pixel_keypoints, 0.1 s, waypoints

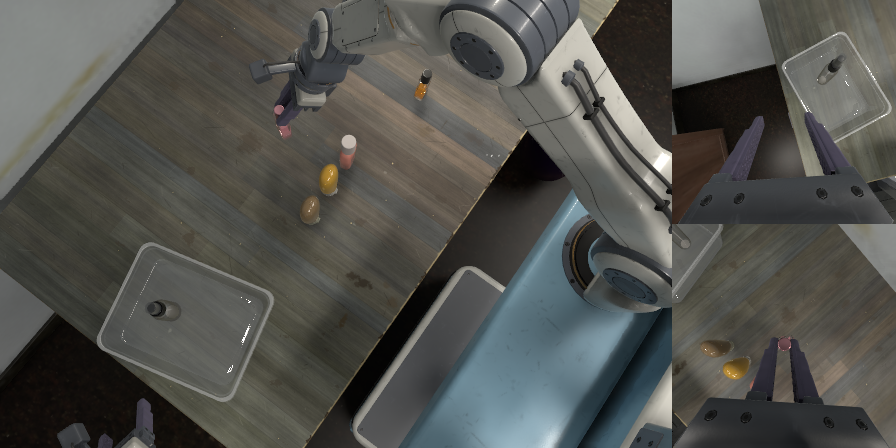R -88 -184 966, -38 22 90, -13 -97 19, 16. L -303 288 843, -30 -13 95, 72 -68 13, 60. Camera 1804, 0 -19 -98

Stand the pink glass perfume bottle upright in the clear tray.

R451342478431398481428381478 L284859500311768500268827500
